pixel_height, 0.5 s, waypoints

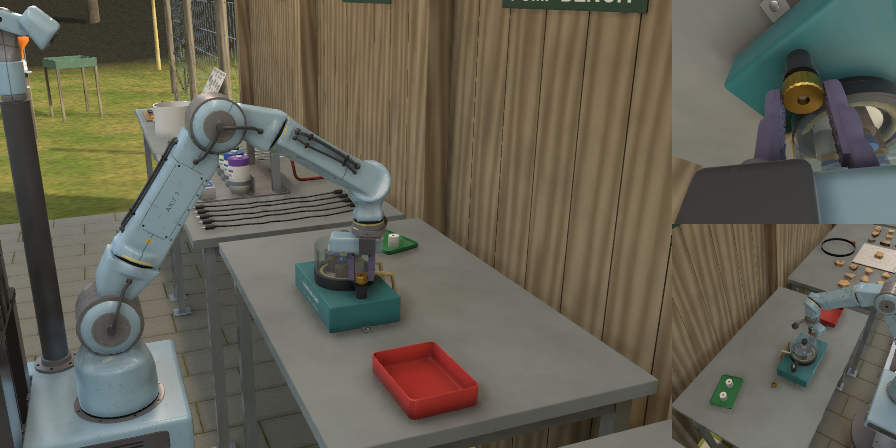R 59 559 1323, 0 100 1, -99 0 11, 28. Base. Camera 671, 0 32 95, 100 1 0

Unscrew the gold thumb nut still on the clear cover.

R364271112500370500490 B500500500
